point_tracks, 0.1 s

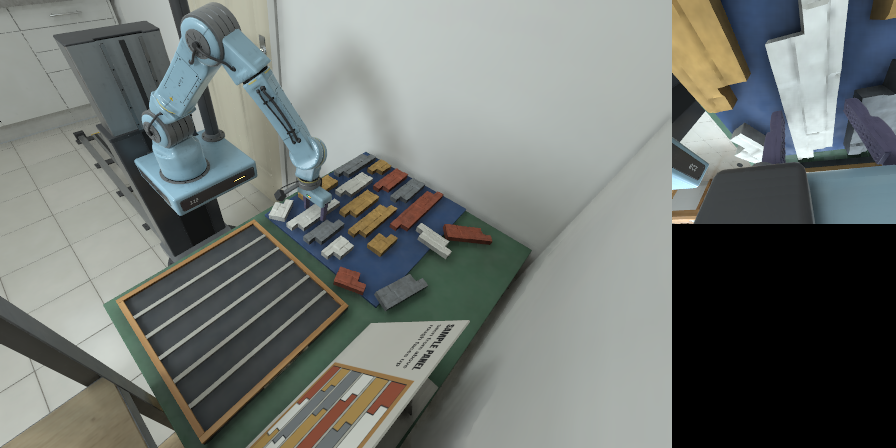R -86 -57 942, -7 67 74, 73 54 -42, 60. Camera 700, 7 -67 -74
0: (307.4, 174.0, 0.854)
1: (298.3, 198.2, 0.959)
2: (316.3, 211.3, 0.925)

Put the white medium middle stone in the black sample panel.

0: (307.4, 174.9, 0.857)
1: (298.4, 198.9, 0.962)
2: (316.3, 212.0, 0.928)
